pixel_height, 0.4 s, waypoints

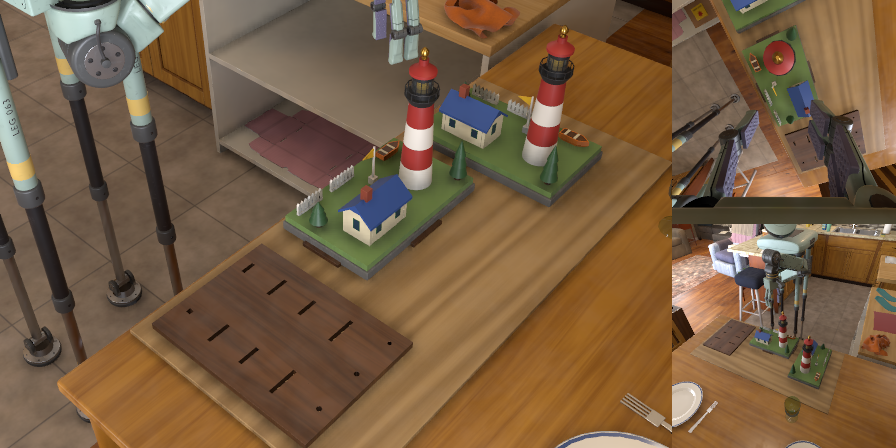R 84 652 1122, 1 100 0, 44 0 -90, 61. Base. Camera 996, 0 68 74, 100 0 0

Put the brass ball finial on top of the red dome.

R362051339500500501520 B499500500
